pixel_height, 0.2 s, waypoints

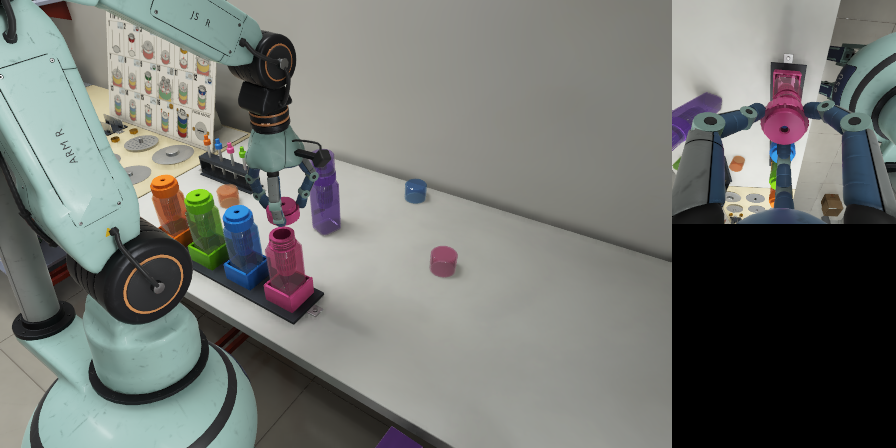R -111 453 674, 1 100 1, -88 1 -48, 50, tips 0 -32 146, 29 16 146, -29 17 146. Base. Camera 671, -3 59 81, 100 5 0

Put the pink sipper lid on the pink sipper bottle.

R278209213500486501486t500511496i484491494m515492495
